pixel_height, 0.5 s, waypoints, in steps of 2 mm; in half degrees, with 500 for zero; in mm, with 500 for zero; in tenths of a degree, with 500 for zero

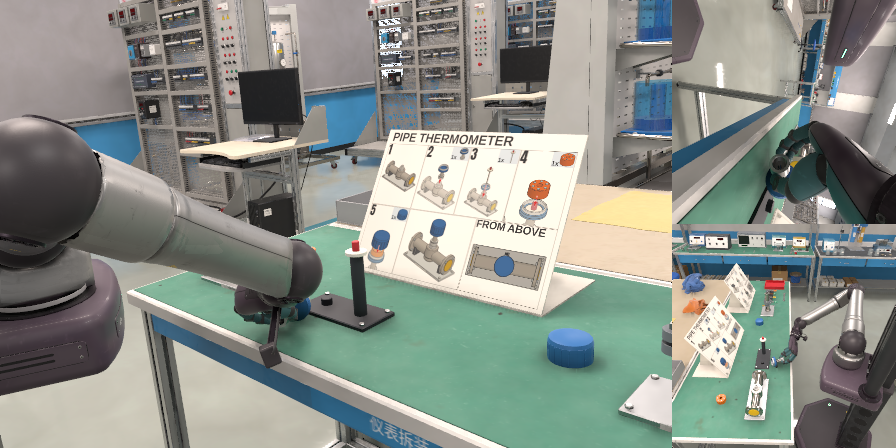R -121 383 912, 30 60 74, -93 0 37, 25, tips 16 27 124, 25 67 125, 6 66 124, -10 42 56, -22 42 51. Base. Camera 1214, -2 26 97, 100 8 0

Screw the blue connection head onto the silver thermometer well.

R279316414499500500485t502518495i497489497m500494499r500500500l500500500 B500500500
